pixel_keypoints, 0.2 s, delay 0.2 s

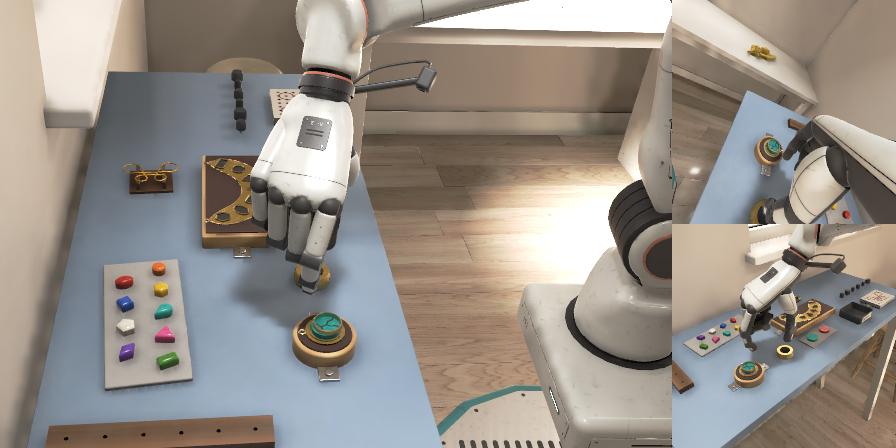R -21 43 996, -7 81 58, -22 55 -80, 47, tips 21 18 177, 22 111 175, 8 62 106, -14 57 94, -30 55 85. Base. Camera 684, 8 -81 -57

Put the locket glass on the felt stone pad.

R491449477494558471473591487t501512482i501490482m500500500r500500500l500500500 B500500500
